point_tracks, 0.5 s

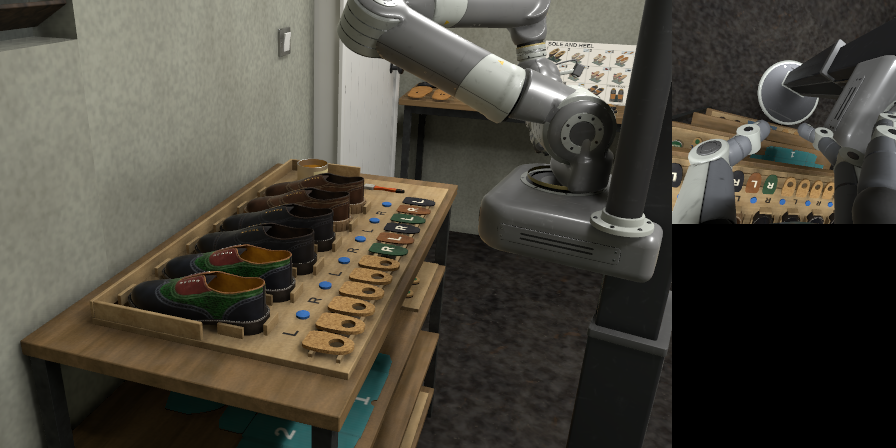R 436 -170 1358, 18 97 17, -7 19 -98, 37, tips 0 -31 176, 30 122 160, 0 29 178, -30 125 157. Base. Camera 641, 2 -92 -39
0: (534.3, 85.3, 1.337)
1: (538.3, 141.5, 1.386)
2: (544.7, 143.3, 1.330)
3: (0.000, -0.031, 0.176)
4: (0.030, 0.122, 0.160)
5: (0.000, 0.029, 0.178)
6: (-0.030, 0.125, 0.157)
base: (0.000, 0.000, 0.000)

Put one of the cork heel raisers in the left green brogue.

0: (518.9, 92.3, 1.363)
1: (521.2, 149.8, 1.395)
2: (539.0, 145.9, 1.342)
3: (0.000, -0.032, 0.176)
4: (0.030, 0.124, 0.157)
5: (0.000, 0.029, 0.177)
